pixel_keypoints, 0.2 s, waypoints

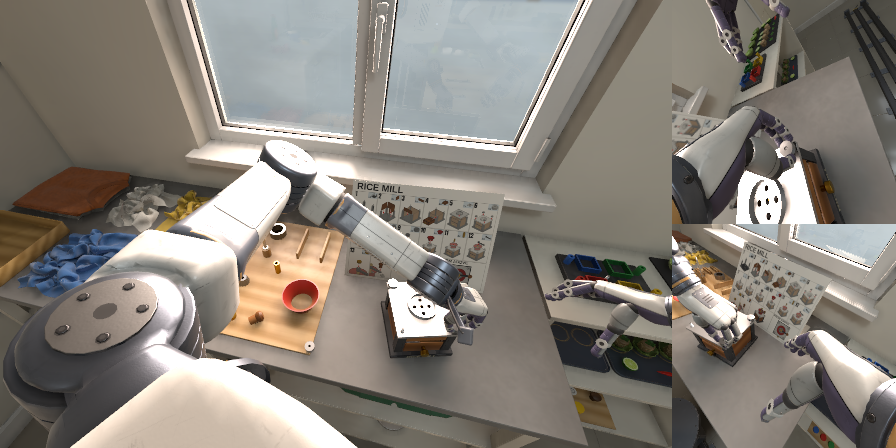R 469 192 568, -43 70 57, -17 -68 71, 96, tips 15 -12 123, 21 106 124, 4 106 125, -13 107 122, -28 104 102. L 278 234 659, -1 72 70, -98 13 -14, 18, tips 16 -30 124, 24 -63 126, 6 -63 125, -9 -41 57, -21 -41 52. Base. Camera 754, 0 -72 -69

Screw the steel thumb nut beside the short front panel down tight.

R797592499t500500500i500500500r500500500l500500500 L637609501614651506625652494t499496499i499505498m501501499r499498499l500500500 B500500500
